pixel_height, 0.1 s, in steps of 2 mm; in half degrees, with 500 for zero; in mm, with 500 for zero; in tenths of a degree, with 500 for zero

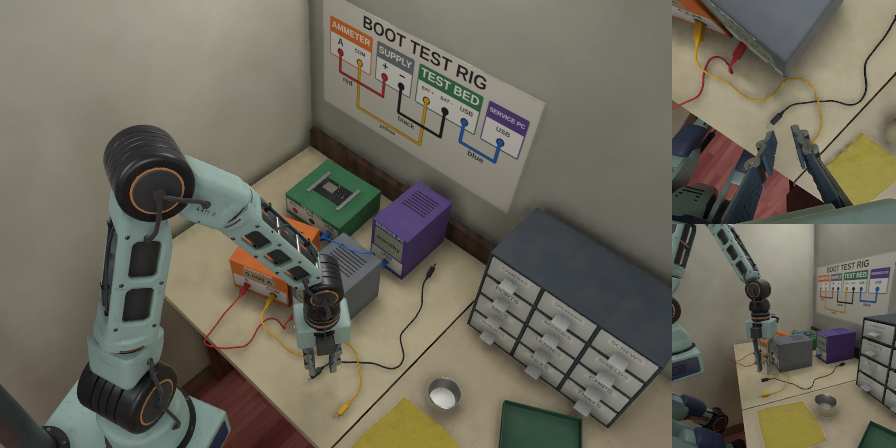R -17 1076 549, 0 100 0, 99 0 16, 28. Base. Camera 1902, 1 76 64, 100 -1 0

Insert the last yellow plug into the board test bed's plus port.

R325368413500519500500
